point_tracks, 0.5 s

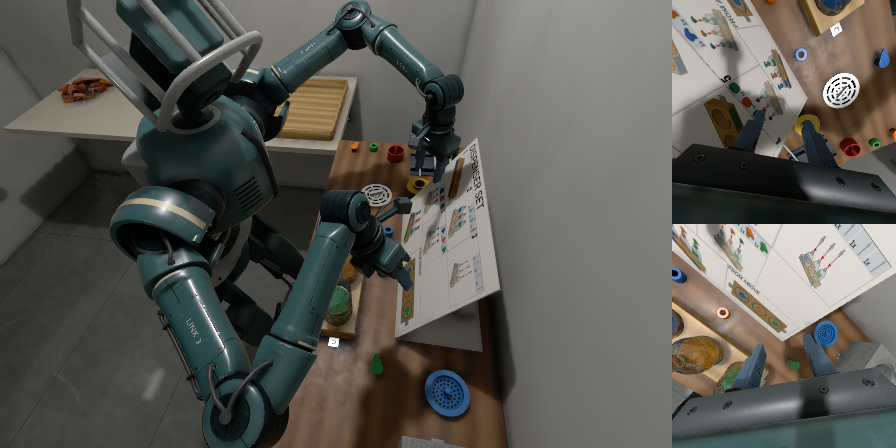R 111 101 657, 47 58 67, 63 31 -71, 52. L 230 -132 854, 5 65 76, -55 -62 56, 52. Base. Camera 1624, -5 -65 -76
0: (367.7, 241.4, 0.577)
1: (379.4, 267.7, 0.683)
2: (407.6, 283.6, 0.632)
10: (435.4, 128.9, 0.762)
11: (417.3, 162.5, 0.874)
12: (437.7, 177.8, 0.833)
base: (0.000, 0.000, 0.000)

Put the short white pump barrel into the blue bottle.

0: (367.6, 241.4, 0.578)
1: (379.3, 267.6, 0.683)
2: (407.5, 283.5, 0.632)
10: (435.4, 129.0, 0.762)
11: (417.3, 162.6, 0.874)
12: (437.7, 177.8, 0.834)
base: (-0.010, 0.028, 0.000)
